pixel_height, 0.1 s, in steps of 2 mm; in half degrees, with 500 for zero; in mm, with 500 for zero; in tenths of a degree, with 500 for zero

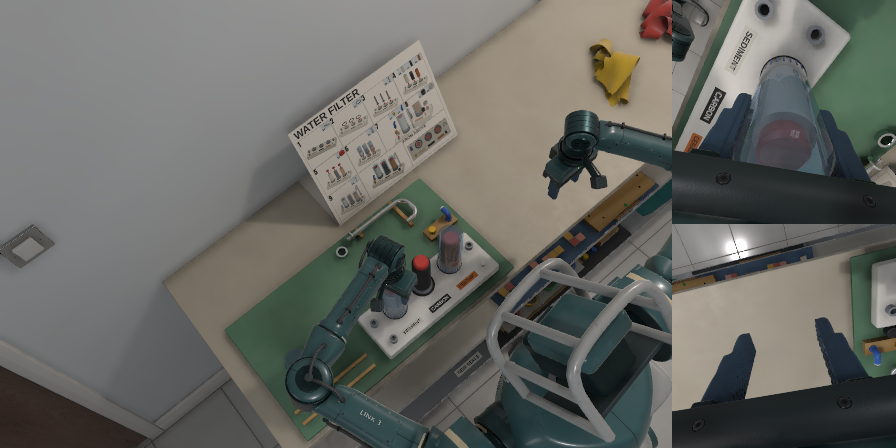R 327 1330 769, 0 100 0, -78 0 -62, 54. L -64 1429 575, 0 100 0, -85 0 53, 57. Base. Camera 2393, -12 88 47, 99 13 0

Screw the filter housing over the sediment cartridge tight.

R562184531 L392291482500503500513 B500500500
